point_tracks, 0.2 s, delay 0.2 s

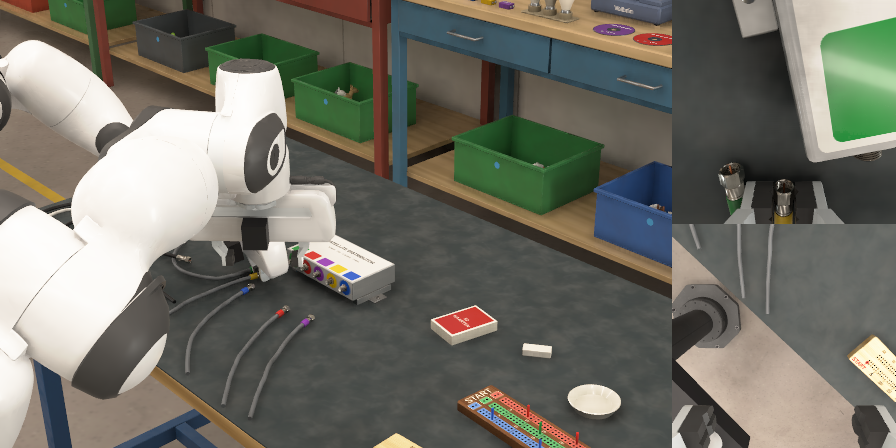R -100 44 1517, 3 84 54, 100 1 -8, 80. L -136 84 2023, 17 85 49, 47 37 -80, 12. Camera 968, -3 -90 -44
0: (255.4, 179.0, 1.453)
1: (225.0, 255.2, 1.521)
2: (298.3, 256.2, 1.513)
10: (246.2, 212.5, 1.964)
11: (263.6, 273.1, 2.010)
12: (256.3, 266.0, 2.036)

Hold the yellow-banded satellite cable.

0: (255.3, 179.0, 1.453)
1: (224.9, 255.2, 1.521)
2: (298.2, 256.2, 1.513)
10: (246.8, 201.9, 1.956)
11: (262.5, 263.0, 2.003)
12: (256.2, 256.9, 2.025)
